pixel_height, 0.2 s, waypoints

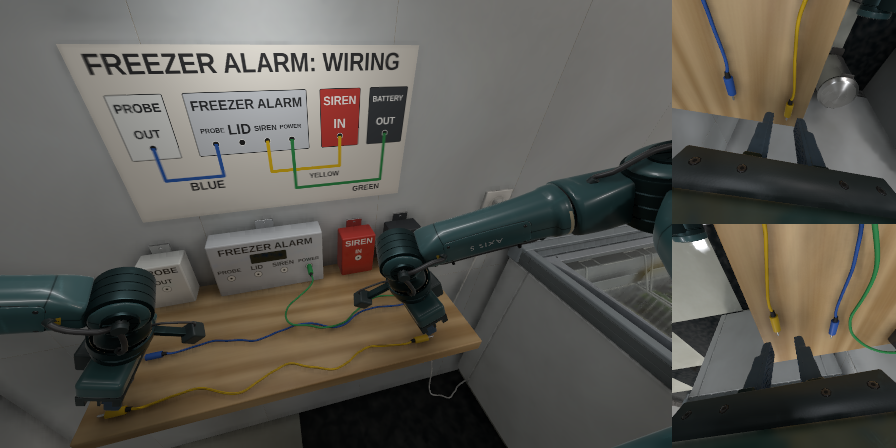R 172 439 321, 39 91 14, -31 -1 95, 28. L -333 438 196, -40 92 -6, 16 0 -99, 28. Base. Camera 495, 0 56 83, 100 0 0

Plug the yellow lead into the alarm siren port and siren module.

R424325051500508501500 L107398053499492500500 B500500500
